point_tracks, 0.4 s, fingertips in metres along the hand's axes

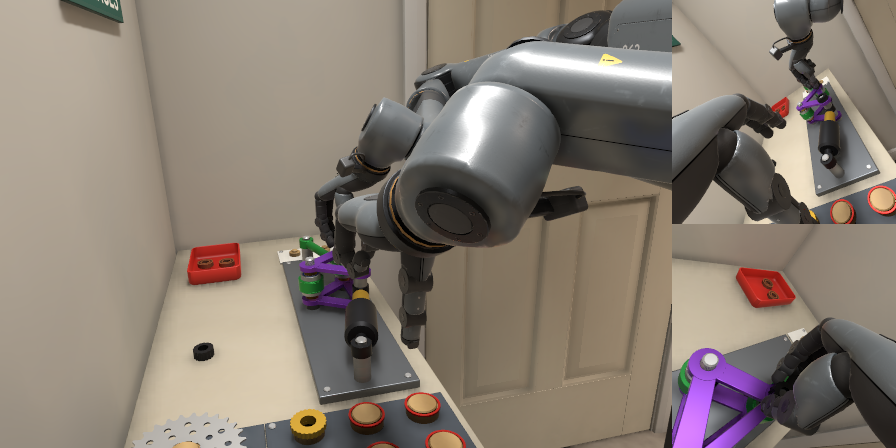R 5 27 849, 5 95 32, -67 -20 71, 17, tips 22 27 123, 25 59 124, 6 62 125, -14 43 56. L 44 62 484, -7 80 59, 37 57 -73, 96, tips 17 13 122, 29 -106 123, 6 -108 124, -13 -40 67. Base. Camera 395, -5 -95 -31
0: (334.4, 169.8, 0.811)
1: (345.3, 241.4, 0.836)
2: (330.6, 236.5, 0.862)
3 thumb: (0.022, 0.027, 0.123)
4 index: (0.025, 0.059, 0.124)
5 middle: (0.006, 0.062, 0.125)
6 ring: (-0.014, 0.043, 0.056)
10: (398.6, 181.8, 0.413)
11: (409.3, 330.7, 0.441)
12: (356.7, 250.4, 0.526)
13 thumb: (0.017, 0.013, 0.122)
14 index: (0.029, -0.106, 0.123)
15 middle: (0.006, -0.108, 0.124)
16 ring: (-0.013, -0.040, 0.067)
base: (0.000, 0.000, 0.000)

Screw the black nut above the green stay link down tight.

0: (335.3, 169.2, 0.812)
1: (348.1, 241.5, 0.833)
2: (329.4, 235.4, 0.866)
3 thumb: (0.021, 0.021, 0.123)
4 index: (0.025, 0.067, 0.124)
5 middle: (0.006, 0.069, 0.125)
6 ring: (-0.013, 0.042, 0.057)
10: (399.5, 181.1, 0.413)
11: (410.0, 330.0, 0.442)
12: (357.3, 249.8, 0.527)
14 index: (0.029, -0.106, 0.124)
15 middle: (0.006, -0.107, 0.124)
16 ring: (-0.013, -0.040, 0.066)
